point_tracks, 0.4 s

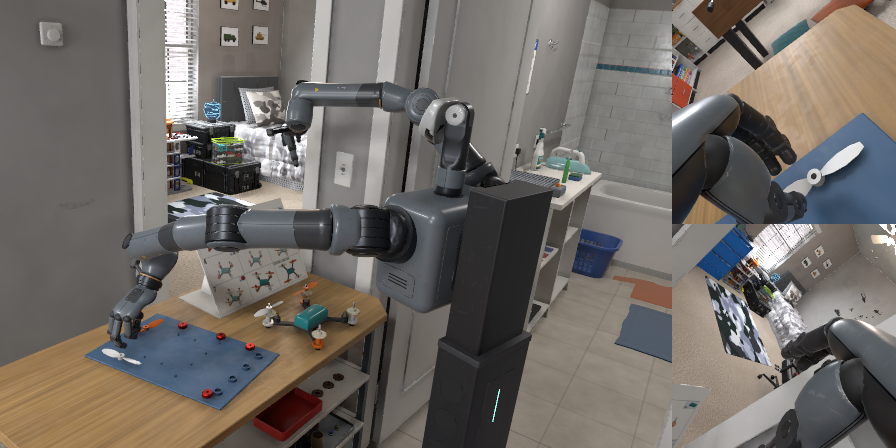R -139 -228 1746, 3 73 69, -26 -66 71, 96, tips 17 -13 122, 29 106 123, 6 107 125, -18 107 121. L -527 287 1394, -9 94 32, 45 -25 86, 27, tips 17 -25 124, 25 -68 125, 6 -68 125, -13 -40 67. Base. Camera 828, 8 -94 -32
0: (287.4, 118.5, 1.663)
1: (294.8, 161.6, 1.705)
2: (287.2, 140.9, 1.787)
3: (0.017, -0.013, 0.122)
4: (0.029, 0.106, 0.123)
5: (0.006, 0.107, 0.125)
6: (-0.018, 0.107, 0.121)
10: (124.7, 294.0, 1.355)
11: (133.3, 332.9, 1.414)
12: (119.0, 340.8, 1.374)
13: (0.017, -0.025, 0.124)
14: (0.025, -0.068, 0.125)
15: (0.006, -0.068, 0.125)
16: (-0.013, -0.040, 0.067)
base: (0.000, 0.000, 0.000)

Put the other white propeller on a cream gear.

0: (287.7, 118.5, 1.664)
1: (295.1, 161.6, 1.705)
2: (287.5, 140.9, 1.787)
4: (0.029, 0.106, 0.124)
10: (120.4, 301.7, 1.355)
11: (128.4, 340.4, 1.413)
12: (114.4, 348.5, 1.373)
13: (0.016, -0.026, 0.124)
14: (0.026, -0.068, 0.125)
